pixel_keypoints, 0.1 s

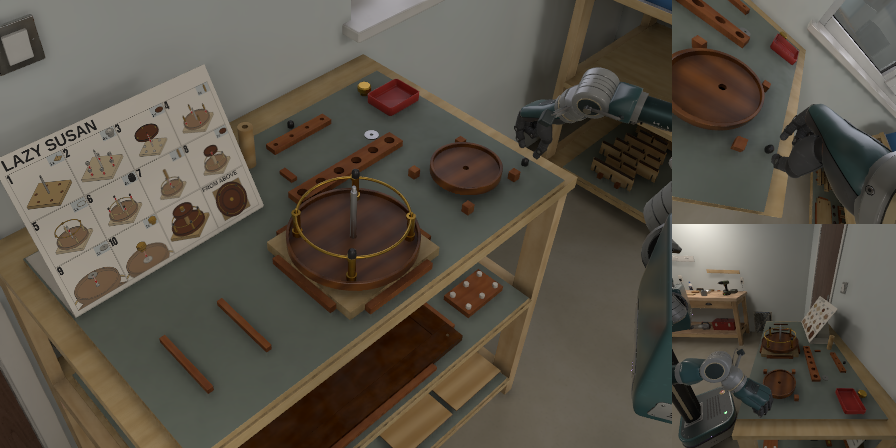R 406 -160 1595, 0 70 71, -57 -59 57, 14, tips 15 26 124, 15 67 125, 7 44 74, -9 41 66, -22 39 59. Base. Camera 1066, 0 -71 -70

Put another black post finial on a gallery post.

R701320504695396503684383503t500499500i500500500m500500500r500500500l500500500 B500500500
